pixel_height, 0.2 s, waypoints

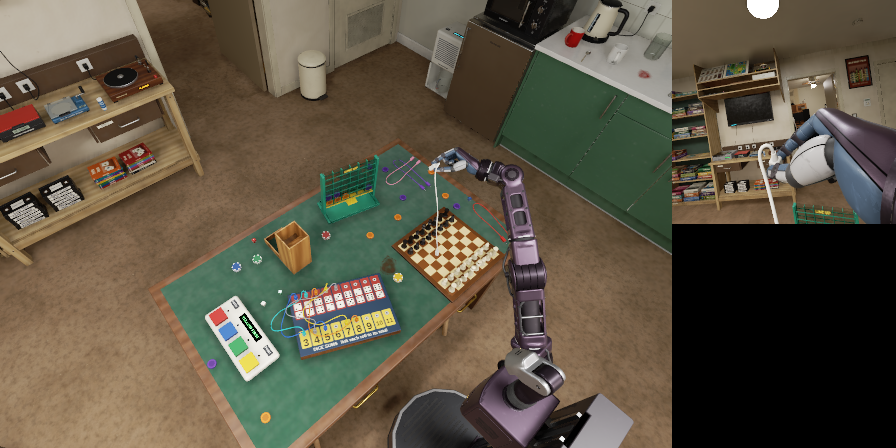R 294 798 788, -91 42 -5, -27 -49 83, 1, tips 13 29 105, 13 49 106, 6 37 55, -8 36 48, -18 35 44. Base. Camera 1472, 0 81 59, 100 0 0

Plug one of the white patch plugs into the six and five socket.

R427170693508475515499t500511496i502489496m500500500r500500500l501500499 B500500500
